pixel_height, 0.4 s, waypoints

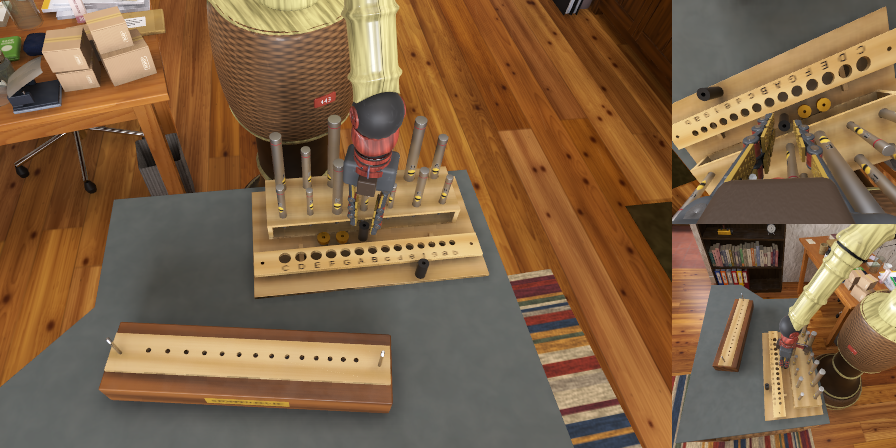R 75 774 575, 0 100 1, -97 0 22, 30. Camera 860, 2 81 59, 100 -2 0

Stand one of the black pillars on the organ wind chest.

R364219082499500500499
